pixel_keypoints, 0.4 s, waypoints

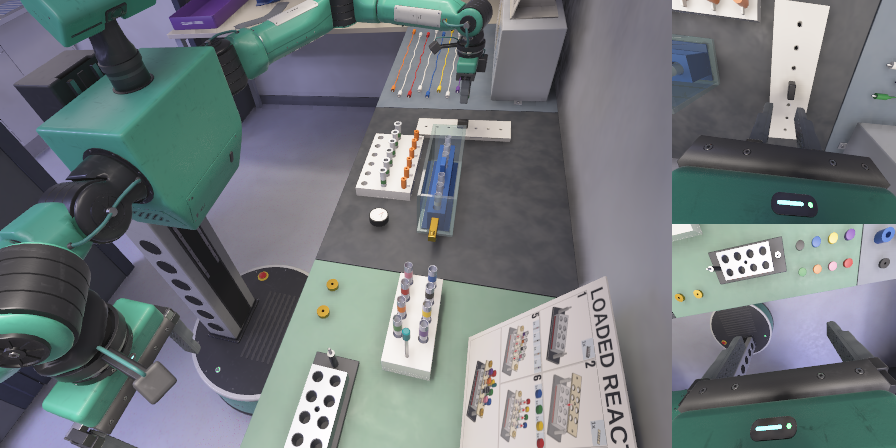R -201 197 444, 15 66 74, -28 74 -61, 110. L 366 -365 1085, 15 66 73, 35 -73 59, 30. Base. Camera 748, -15 -66 -74

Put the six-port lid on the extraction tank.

R265688500355674500293844500 L630277556626327551625341551 B500500500
